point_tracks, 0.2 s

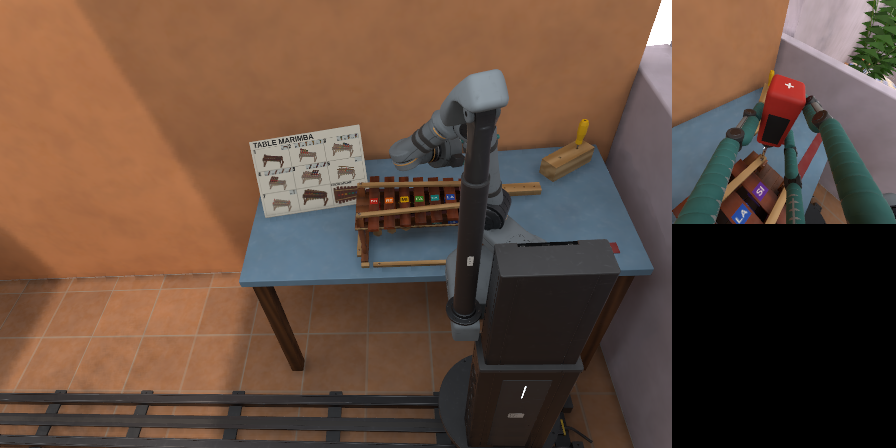R 450 -241 1433, 88 -17 44, 36 -35 -86, 59. Base. Camera 1329, -15 -67 -73
0: (454.5, 146.6, 1.381)
1: (477.2, 148.8, 1.468)
2: (494.1, 135.7, 1.399)
base: (0.000, 0.000, 0.000)

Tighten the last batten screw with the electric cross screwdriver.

0: (454.7, 147.3, 1.387)
1: (478.0, 149.6, 1.471)
2: (493.0, 137.9, 1.410)
